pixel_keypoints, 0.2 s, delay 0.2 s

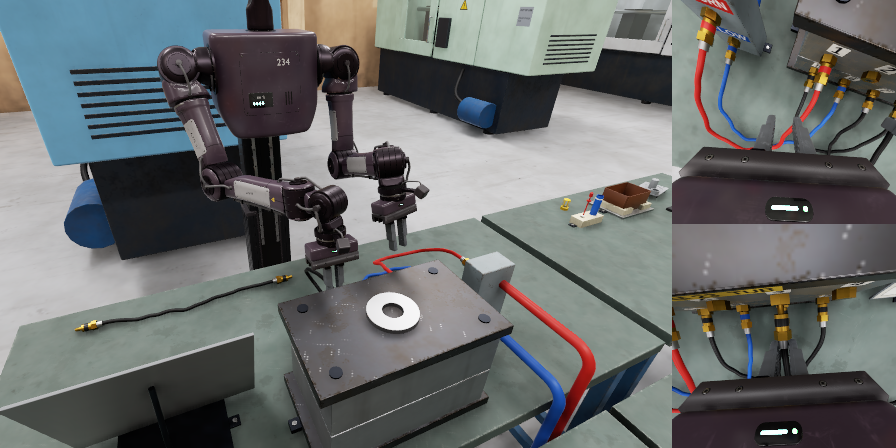R -3 151 862, 6 94 34, -92 19 -35, 13. L 157 49 949, 15 93 32, -79 31 -53, 24. Base. Camera 1586, 1 -86 -51

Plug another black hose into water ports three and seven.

R497530481505601475497605480 L556460500 B500500500
